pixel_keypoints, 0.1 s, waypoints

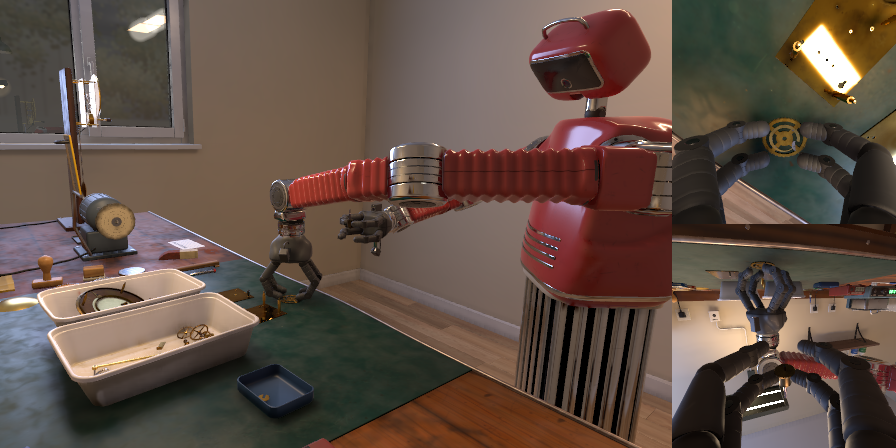R 35 16 1113, -60 14 -79, 80 14 -58, 31, tips 18 -23 147, 18 23 146, -18 14 144, -18 -12 144. L -102 169 1033, -2 98 20, -99 -5 11, 29, tips 18 23 132, 18 -22 131, -18 -23 131, -18 22 131. Camera 375, 2 -98 -20

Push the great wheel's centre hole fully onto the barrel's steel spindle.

R539498499506506497521509501t500500500i500500500m500488494r500512495 L455537501441611502468614500t500507501i500492500m500492500r500508500
